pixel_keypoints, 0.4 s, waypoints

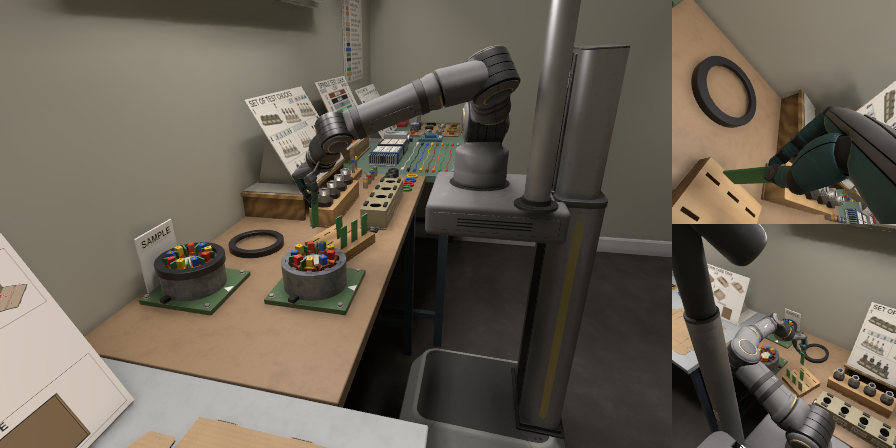R -59 -59 979, 17 77 62, -74 -31 59, 0, tips 13 31 104, 14 43 105, 6 36 57. Base. Camera 1274, -5 -92 -38

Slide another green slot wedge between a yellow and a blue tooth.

R462368404472442418464441413t501507498i501491497m500500497 B500500500
